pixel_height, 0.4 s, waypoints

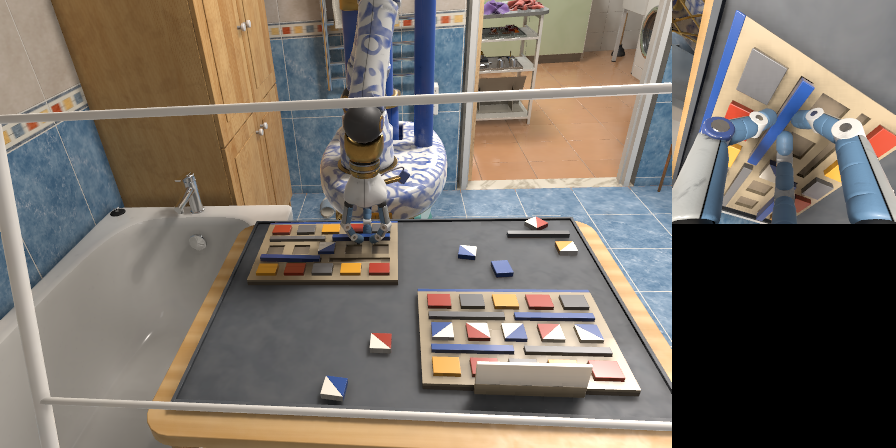R 21 556 862, -2 100 3, -10 3 -99, 17, tips 0 -17 146, 13 9 146, -14 9 146. Base. Camera 593, -4 52 85, 100 8 0

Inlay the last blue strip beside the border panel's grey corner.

R366234038500500500502t500498500i501501500m499501500 B500500500
